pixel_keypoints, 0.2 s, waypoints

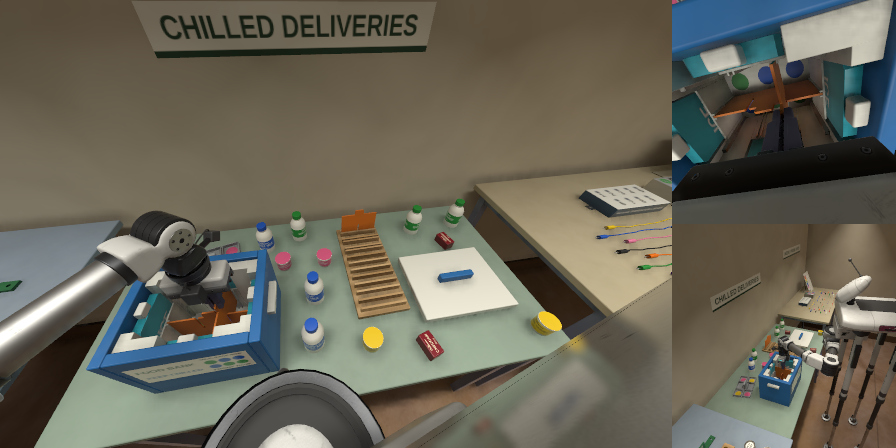R -270 179 508, 0 73 69, 99 -11 12, 3. Base. Camera 660, 0 -72 -70

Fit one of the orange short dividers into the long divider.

R365583549382626542389624541 B500500500
